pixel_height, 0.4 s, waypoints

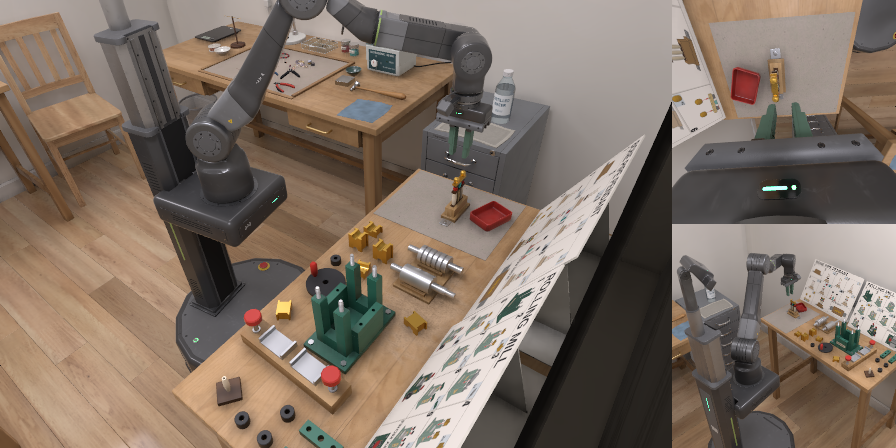R 252 583 942, 0 100 0, -80 -1 60, 22. Base. Camera 753, -5 64 77, 100 7 0

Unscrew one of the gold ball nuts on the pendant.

R463162140499523500500 B500500500
